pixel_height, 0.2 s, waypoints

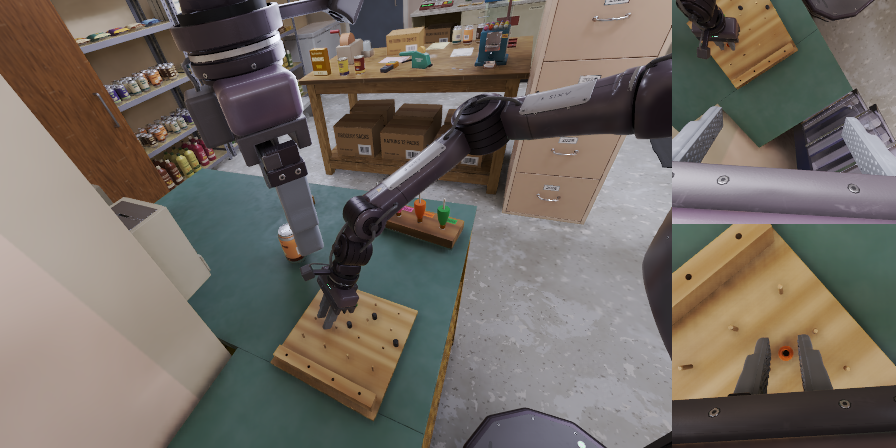R -134 639 408, -45 87 -21, -43 0 91, 25. L -74 164 234, 0 100 0, 39 0 -92, 110. Base. Camera 677, -11 64 76, 99 17 0

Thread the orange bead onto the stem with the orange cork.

R325319029 L287201513 B500500500
